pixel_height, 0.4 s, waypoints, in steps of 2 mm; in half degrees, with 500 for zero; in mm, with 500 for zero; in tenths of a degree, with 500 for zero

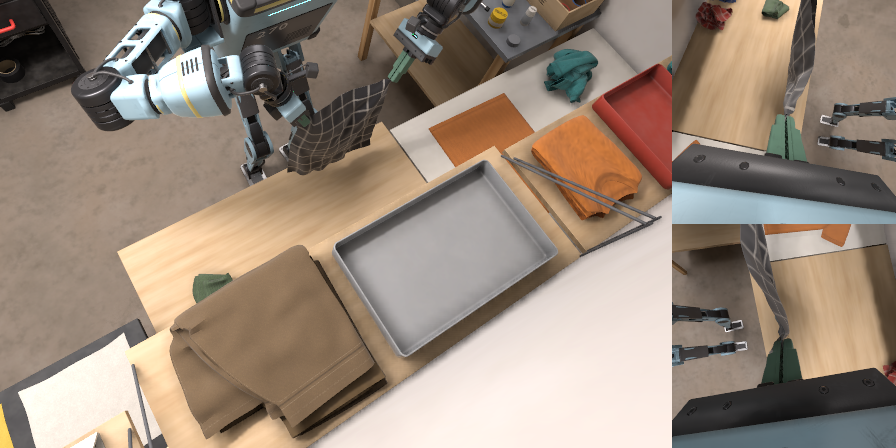R 16 889 597, 44 90 10, 52 -17 -83, 2. L 242 887 740, -41 80 -43, -53 17 83, 1. Base. Camera 1988, 10 93 35, 99 -10 0

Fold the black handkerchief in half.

R299115548500500500498 L391072549500501500500 B500500500
